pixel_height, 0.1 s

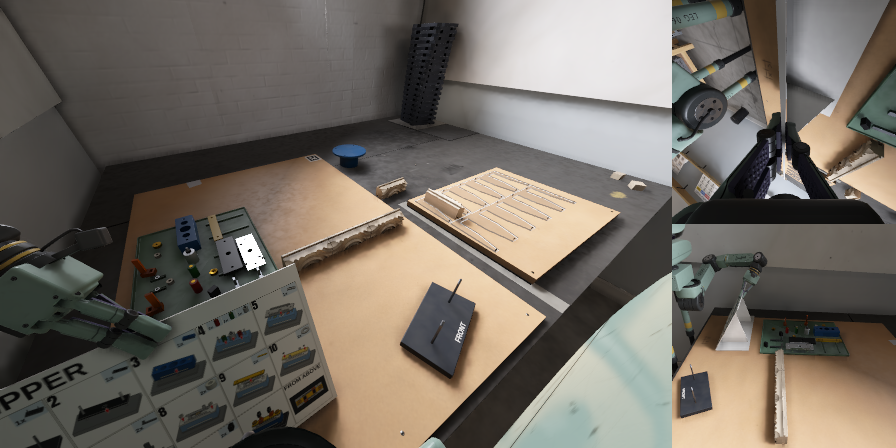R -256 314 152, 66 74 -9, -46 49 74, 2. Base. Camera 576, 0 62 79, 100 0 0

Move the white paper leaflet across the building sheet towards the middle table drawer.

R147333264500500499498
